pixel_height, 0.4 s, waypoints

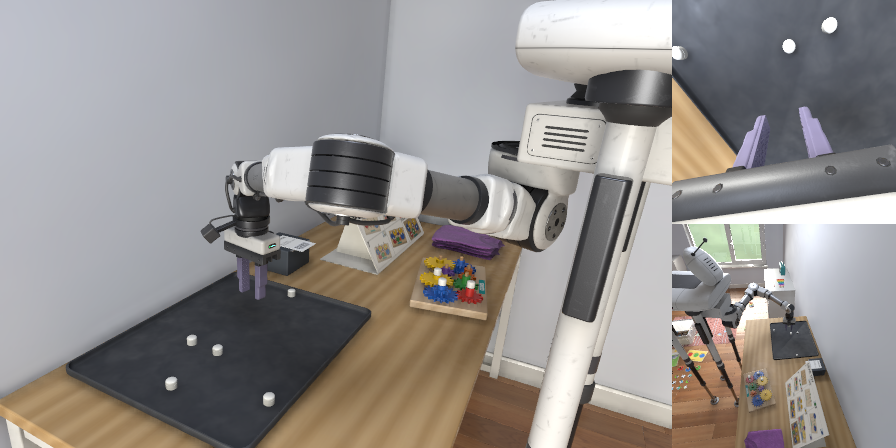R -145 423 833, 1 100 -1, -78 1 62, 36. Base. Camera 553, 2 32 95, 100 -5 0

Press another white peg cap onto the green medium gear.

R216320076500500501500
